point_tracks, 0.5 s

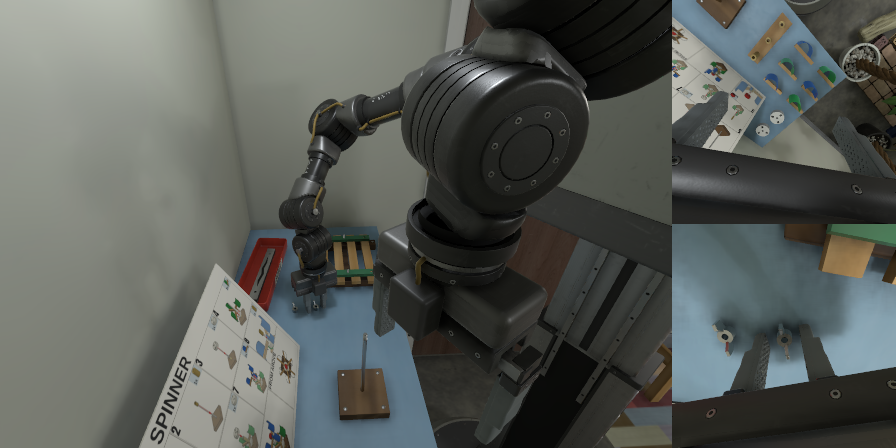R -55 222 919, 1 85 53, 91 -23 35, 32. L 83 125 297, 1 85 53, 56 43 -71, 110. Base. Camera 687, -1 -85 -53
0: (312.8, 270.3, 0.856)
1: (305.7, 307.6, 0.910)
2: (323.6, 301.6, 0.929)
10: (453.0, 256.1, 0.234)
11: (495.2, 428.8, 0.251)
12: (381.0, 318.1, 0.343)
base: (0.000, 0.000, 0.000)

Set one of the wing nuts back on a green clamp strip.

0: (313.0, 270.3, 0.856)
1: (311.4, 305.7, 0.916)
2: (318.3, 303.4, 0.923)
10: (452.7, 256.0, 0.234)
11: (494.8, 428.6, 0.251)
12: (380.8, 318.0, 0.344)
